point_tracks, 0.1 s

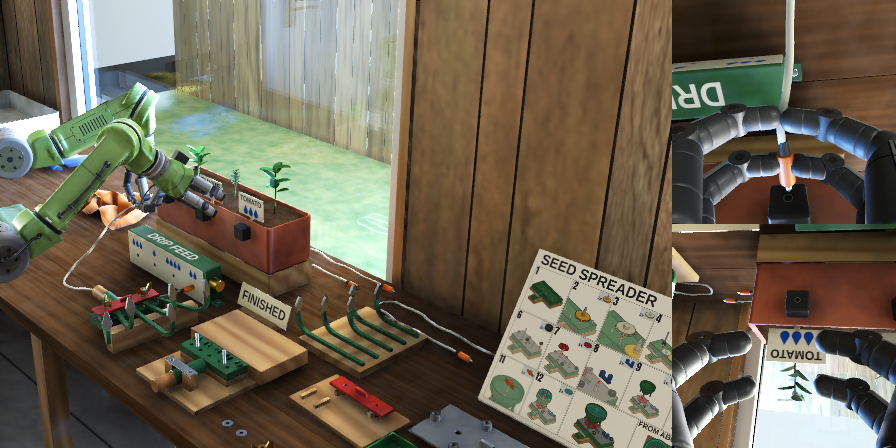R -266 -43 1960, 60 46 66, -63 -23 74, 41, tips 19 -29 131, 18 29 130, -18 29 131, -18 -29 131. L -457 -42 2208, -4 92 38, -62 -32 72, 0, tips 18 5 129, 18 -10 132, -18 -9 129, -18 12 128. Base. Camera 1798, 2 -92 -40
0: (168.2, 174.5, 1.881)
1: (216.7, 205.8, 1.938)
2: (201.2, 199.6, 1.983)
3: (0.019, -0.029, 0.131)
4: (0.018, 0.029, 0.130)
5: (-0.018, 0.029, 0.131)
6: (-0.018, -0.029, 0.131)
10: (140.7, 157.5, 2.162)
11: (140.8, 204.2, 2.215)
12: (144.7, 206.8, 2.201)
13: (0.018, 0.005, 0.129)
14: (0.018, -0.010, 0.132)
15: (-0.018, -0.009, 0.129)
16: (-0.018, 0.012, 0.128)
base: (0.000, 0.000, 0.000)

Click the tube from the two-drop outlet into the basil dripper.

0: (168.0, 174.5, 1.881)
1: (216.5, 205.7, 1.937)
2: (201.1, 199.5, 1.982)
10: (144.1, 156.5, 2.168)
11: (144.1, 203.1, 2.221)
12: (148.0, 205.7, 2.207)
13: (0.018, -0.015, 0.112)
14: (0.018, 0.023, 0.099)
15: (-0.018, 0.023, 0.101)
16: (-0.018, -0.017, 0.105)
